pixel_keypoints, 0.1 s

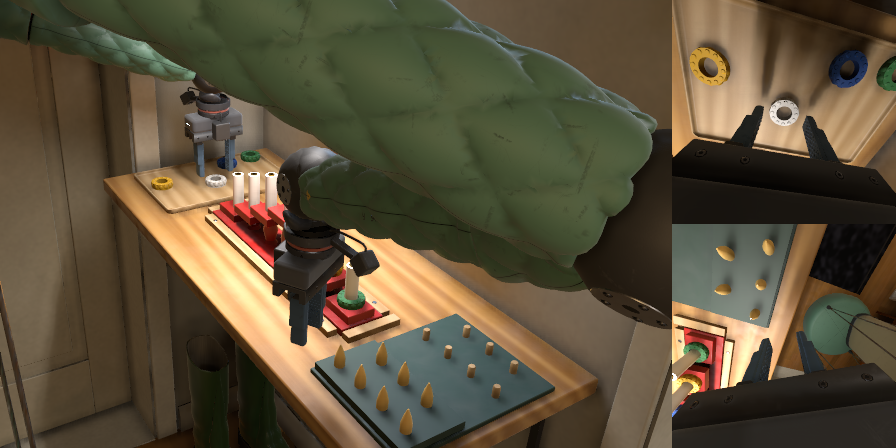R -38 136 980, -6 88 46, -43 40 -81, 35. L -258 -120 1576, -5 88 46, 83 -22 51, 56. Base. Camera 684, 5 -88 -47

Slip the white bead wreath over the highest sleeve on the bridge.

R474534500 L378339502 B500500500
